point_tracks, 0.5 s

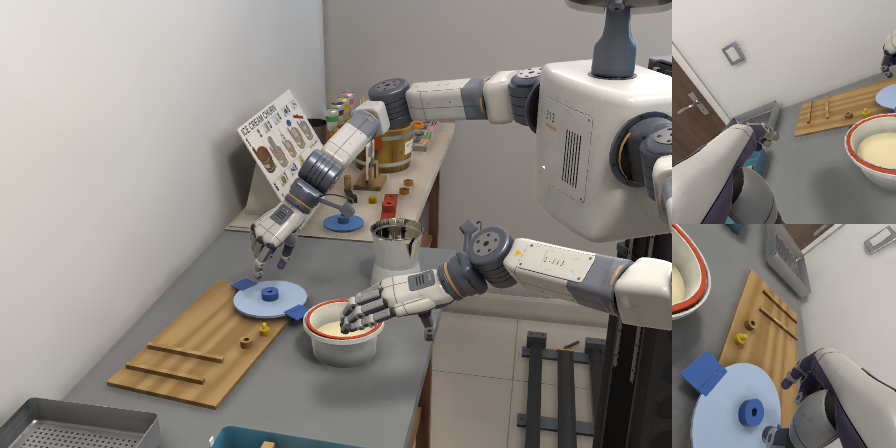R -134 90 1577, -23 82 53, -66 27 -70, 31, tips 15 15 125, 15 79 125, 6 43 74, -10 41 66, -22 39 59. L 81 167 1239, -29 77 56, 96 22 18, 96, tips 15 24 117, 21 -117 118, 4 -117 119, -13 -118 115, -28 -115 95. Base. Camera 799, -3 -92 -40
0: (280.7, 219.1, 1.513)
1: (278.1, 263.6, 1.595)
2: (260.2, 271.2, 1.559)
3: (0.015, 0.015, 0.125)
4: (0.015, 0.079, 0.125)
5: (0.006, 0.043, 0.074)
6: (-0.010, 0.041, 0.066)
7: (-0.022, 0.039, 0.059)
10: (411.4, 272.2, 1.172)
11: (419.6, 334.8, 1.250)
12: (351.0, 320.2, 1.229)
13: (0.015, 0.024, 0.117)
14: (0.021, -0.117, 0.118)
15: (0.004, -0.117, 0.119)
16: (-0.013, -0.118, 0.115)
17: (-0.028, -0.115, 0.095)
base: (0.000, 0.000, 0.000)

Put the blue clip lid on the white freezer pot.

0: (281.3, 226.1, 1.520)
1: (278.3, 270.0, 1.602)
2: (260.4, 277.6, 1.566)
7: (-0.021, 0.039, 0.059)
10: (411.6, 272.2, 1.171)
11: (419.7, 334.7, 1.250)
12: (351.1, 320.1, 1.229)
17: (-0.028, -0.114, 0.095)
